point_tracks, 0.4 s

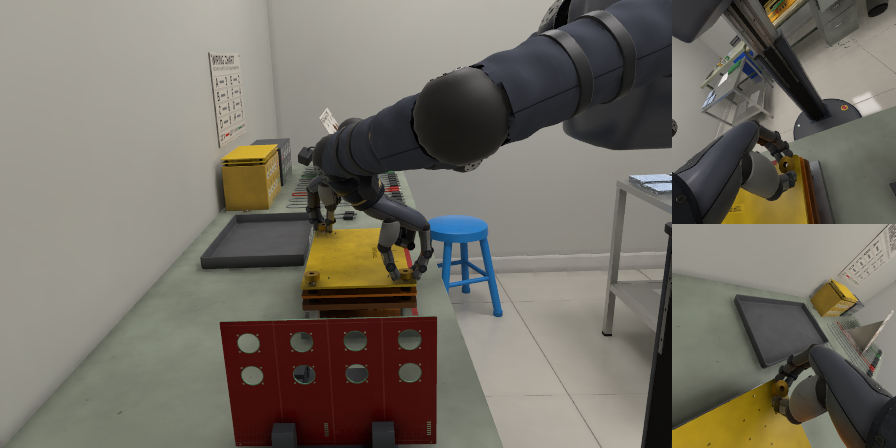R -27 2 1166, 4 96 28, -56 -21 80, 18, tips 14 28 124, 23 61 125, 6 61 125, -10 43 56, -22 42 51. L 114 77 889, 5 95 30, -97 12 -22, 17, tips 15 -29 124, 23 -62 125, 5 -61 125, -10 -43 56, -22 -42 51. Base. Camera 448, -5 -96 -29
0: (319.5, 168.7, 1.132)
1: (327.2, 225.7, 1.151)
2: (317.6, 222.0, 1.181)
3: (0.014, 0.028, 0.124)
4: (0.023, 0.061, 0.125)
5: (0.006, 0.061, 0.125)
6: (-0.010, 0.043, 0.056)
7: (-0.022, 0.042, 0.051)
10: (404.2, 199.4, 0.853)
11: (394.3, 271.8, 0.885)
12: (415.5, 268.7, 0.893)
13: (0.015, -0.029, 0.124)
14: (0.023, -0.062, 0.125)
15: (0.005, -0.061, 0.125)
16: (-0.010, -0.043, 0.056)
17: (-0.022, -0.042, 0.051)
base: (0.000, 0.000, 0.000)

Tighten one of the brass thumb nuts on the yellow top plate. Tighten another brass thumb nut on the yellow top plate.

0: (317.5, 167.7, 1.127)
1: (322.1, 225.8, 1.142)
2: (318.2, 220.4, 1.181)
3: (0.014, 0.026, 0.124)
4: (0.024, 0.064, 0.126)
5: (0.006, 0.064, 0.125)
6: (-0.011, 0.043, 0.056)
7: (-0.021, 0.042, 0.051)
10: (403.1, 198.5, 0.855)
11: (391.3, 269.4, 0.892)
12: (416.6, 269.5, 0.887)
13: (0.016, -0.027, 0.124)
14: (0.023, -0.064, 0.125)
15: (0.005, -0.064, 0.125)
